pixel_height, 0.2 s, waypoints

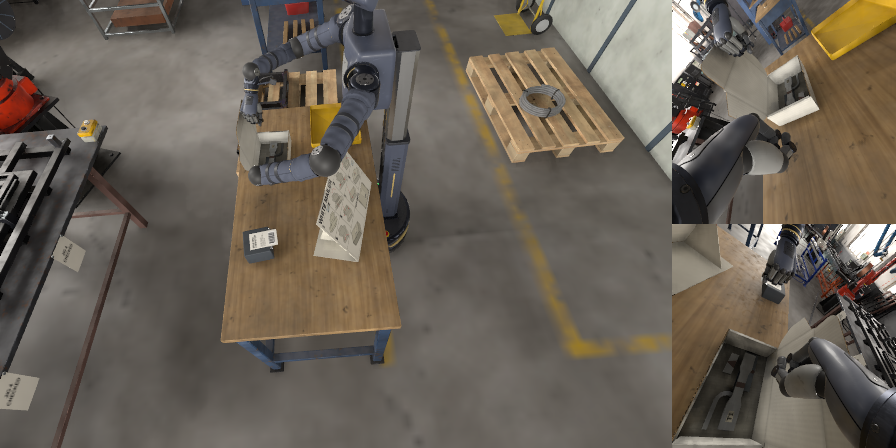R -417 1060 1206, 2 100 0, -23 0 -97, 0, tips 35 65 102, 20 42 63, 5 40 64, -10 38 59, -22 38 54. L -345 1115 884, 0 100 0, 29 0 -96, 0, tips 34 -65 101, 20 -42 63, 5 -41 64, -10 -37 59, -22 -38 54. Base. Camera 1280, -5 85 52, 100 6 0

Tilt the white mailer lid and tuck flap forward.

R257127199500500507500t500501500m500500500r500500500l501500500 L267184172t500500500i500500500m500500500r500500500l500501501 B500500500
